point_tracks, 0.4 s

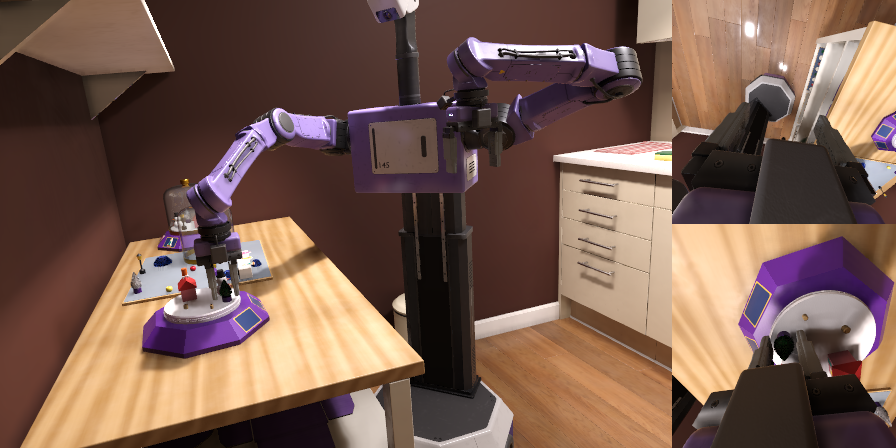R -243 147 1049, 10 96 24, -96 16 -24, 35. L 294 -128 1021, 10 96 24, -96 16 -25, 94. Base. Camera 459, -10 -96 -24
0: (215.5, 237.8, 1.020)
1: (237.1, 287.5, 1.055)
2: (211.6, 292.5, 1.042)
10: (470.7, 105.5, 0.991)
11: (448.7, 166.6, 1.007)
12: (495.8, 159.5, 1.035)
base: (0.000, 0.000, 0.000)

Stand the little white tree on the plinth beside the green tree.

0: (206.9, 212.5, 1.018)
1: (230.4, 263.3, 1.052)
2: (201.4, 268.2, 1.040)
10: (470.8, 105.5, 0.991)
11: (448.7, 166.5, 1.007)
12: (495.9, 159.5, 1.035)
base: (0.000, 0.000, 0.001)
